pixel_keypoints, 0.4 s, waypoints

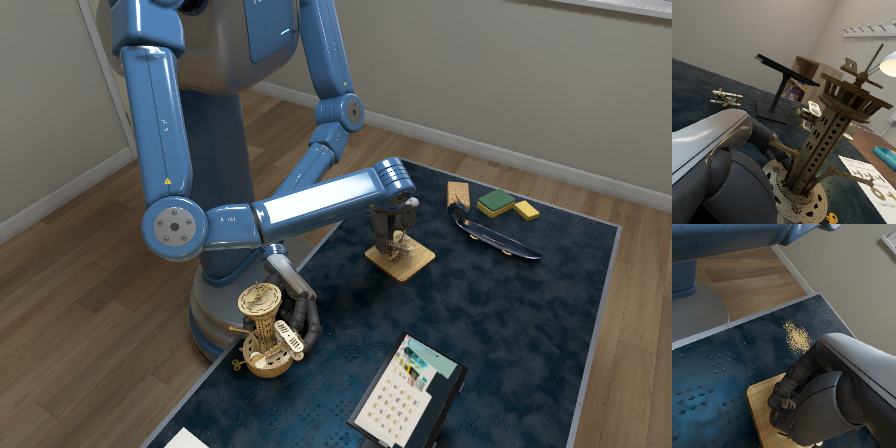R 123 53 1232, 3 84 54, 18 -53 83, 0, tips 22 56 176, 34 73 179, 9 75 177, -14 61 79, -31 60 73. L -139 253 1049, -31 91 -27, -91 -21 37, 86, tips 22 -4 177, 34 -95 178, 10 -127 178, -14 -61 80, -31 -59 73. Camera 932, -1 -74 -67

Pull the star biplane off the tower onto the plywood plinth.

R549478509547541508548534508t501513496i497490496m500496498r500500500l501500500 L454593500419662498454680503t500483500i499510497m500506500r500500500l501500500
